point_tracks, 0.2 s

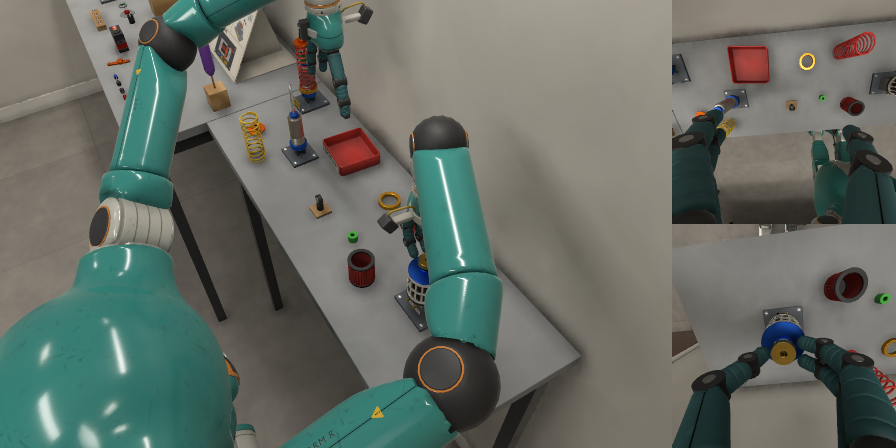R 146 54 856, 7 66 75, -42 -66 63, 30, tips 0 -24 146, 12 23 147, -12 23 146. L -10 -245 957, 7 66 75, 34 69 -64, 126, tips 0 75 145, 12 -74 147, -12 -74 147. Base. Camera 826, -7 -66 -75
0: (431.6, 205.0, 0.767)
1: (435.0, 268.0, 0.841)
2: (418.6, 246.1, 0.872)
3: (0.000, -0.024, 0.146)
4: (0.012, 0.023, 0.147)
5: (-0.012, 0.023, 0.146)
10: (323.8, 22.1, 0.868)
11: (343.7, 108.1, 0.911)
12: (316.2, 65.0, 1.004)
13: (0.000, 0.075, 0.145)
14: (0.012, -0.074, 0.147)
15: (-0.012, -0.074, 0.147)
base: (0.000, 0.000, 0.000)

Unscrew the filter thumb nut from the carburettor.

0: (431.7, 205.0, 0.767)
1: (427.3, 269.4, 0.840)
2: (426.0, 244.8, 0.873)
4: (0.012, 0.022, 0.147)
10: (323.8, 22.0, 0.867)
11: (343.7, 108.0, 0.910)
12: (316.1, 64.9, 1.004)
